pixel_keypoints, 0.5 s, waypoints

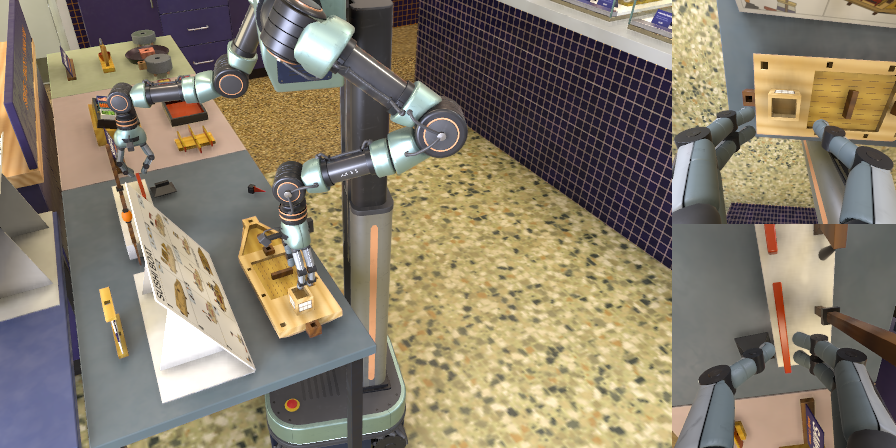R -606 -164 1754, -1 81 58, -94 19 -29, 19, tips 0 -19 145, 12 17 147, -12 18 147. L -86 107 1307, 3 81 58, -43 -51 74, 64, tips 0 41 145, 12 -40 146, -12 -40 146. Base. Camera 1024, -2 -81 -59

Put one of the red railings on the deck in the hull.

R298386515312435516297439513t500500500i500500500m500500500 L458505500455552502470586498t500501500i500500500m500500500 B500500500
